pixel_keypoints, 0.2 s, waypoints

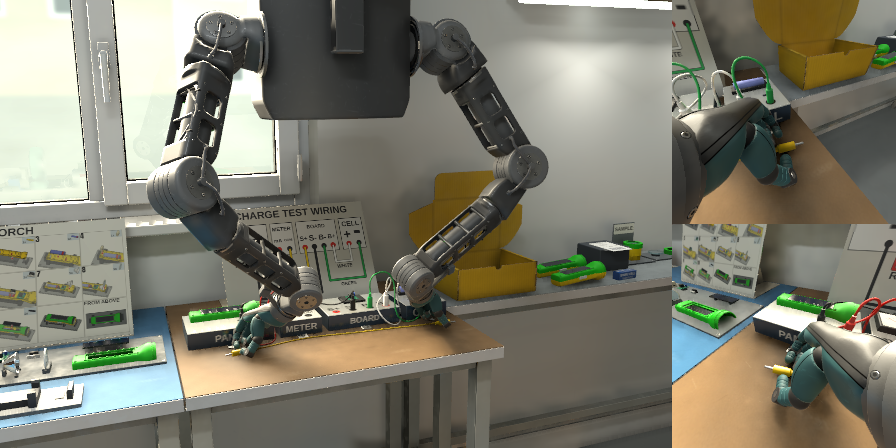R -216 289 1361, -44 89 -9, -49 -16 85, 12, tips 17 28 106, 17 66 108, 6 43 74, -10 40 66. L 267 245 1524, 52 81 27, 19 20 -96, 18, tips 16 -23 106, 17 -69 107, 6 -44 74, -10 -40 66. Base. Camera 543, -2 -98 -19

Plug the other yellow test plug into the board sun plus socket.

R427621500406699498400689502t500500500i500500499m500500500r500500500 L583593501608652504604646499t501497500i501503499m500500499r500500500 B500500500
